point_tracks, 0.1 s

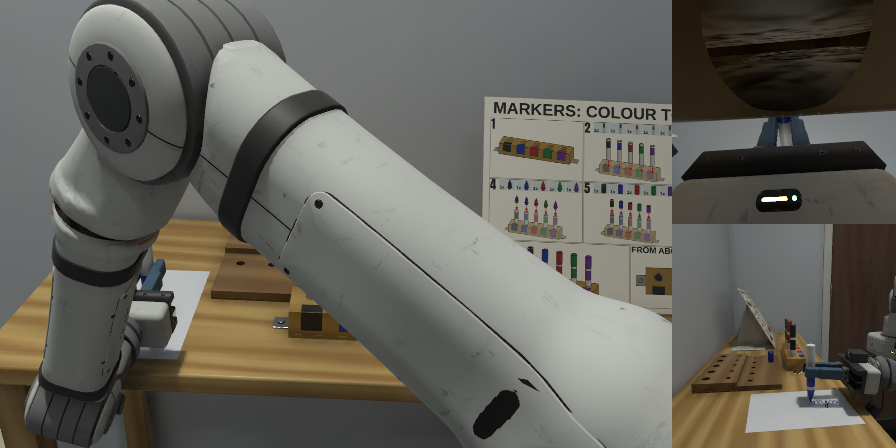R -238 58 764, 4 -49 87, -100 -4 2, 17. Base. Camera 463, 4 -90 -43
0: (112.9, 330.1, 0.660)
1: (161.5, 269.3, 0.763)
2: (132.5, 268.1, 0.764)
base: (0.000, 0.000, 0.000)

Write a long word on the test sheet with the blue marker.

0: (102.6, 326.3, 0.667)
1: (145.5, 266.3, 0.771)
2: (129.8, 265.7, 0.772)
